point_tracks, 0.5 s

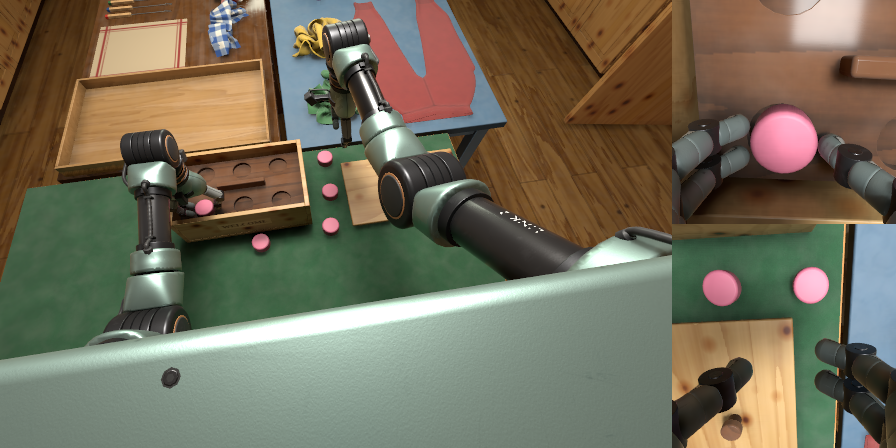R 16 -225 775, 0 42 91, -16 -90 41, 41, tips 0 -30 145, 12 29 147, -12 28 146. L -324 -41 765, -1 37 93, 99 -15 7, 46, tips 0 32 146, 12 -31 147, -12 -31 146. Base. Camera 770, 0 -42 -91
0: (342.7, 93.4, 0.666)
1: (343.6, 141.6, 0.763)
2: (339.4, 122.3, 0.788)
3: (0.000, -0.030, 0.145)
4: (0.012, 0.029, 0.147)
5: (-0.012, 0.028, 0.146)
10: (180.1, 182.2, 0.653)
11: (215.9, 204.3, 0.767)
12: (188.7, 208.1, 0.763)
13: (0.000, 0.032, 0.146)
14: (0.012, -0.031, 0.147)
15: (-0.012, -0.031, 0.146)
base: (0.000, 0.000, 0.000)

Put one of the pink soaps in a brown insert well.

0: (342.5, 93.3, 0.666)
1: (343.4, 141.6, 0.763)
2: (339.3, 122.3, 0.788)
10: (172.1, 173.9, 0.624)
11: (210.9, 198.0, 0.738)
12: (181.9, 202.0, 0.733)
15: (-0.012, -0.033, 0.147)
